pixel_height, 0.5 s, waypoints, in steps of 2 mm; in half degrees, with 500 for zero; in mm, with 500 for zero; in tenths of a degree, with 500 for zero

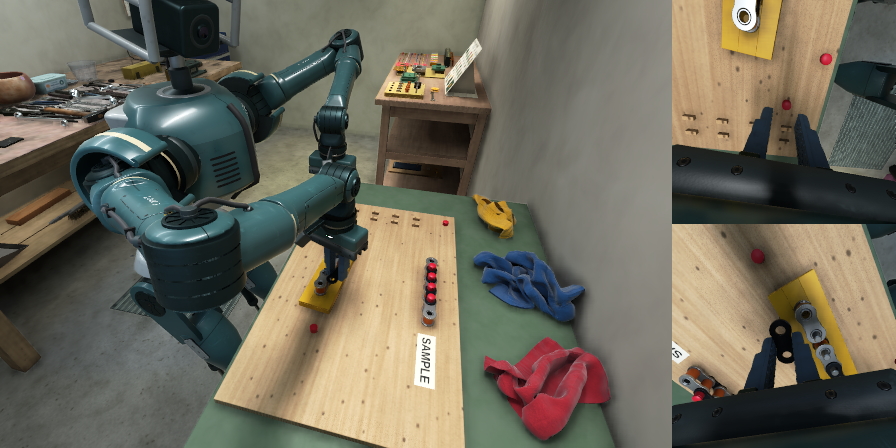R 6 495 508, 0 100 0, -80 0 59, 20. L -4 480 771, 0 100 0, -94 1 34, 27. Base. Camera 1444, 1 59 81, 100 -1 0

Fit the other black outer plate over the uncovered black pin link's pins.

R328256473500469501480 L331212452501500501500 B501500500
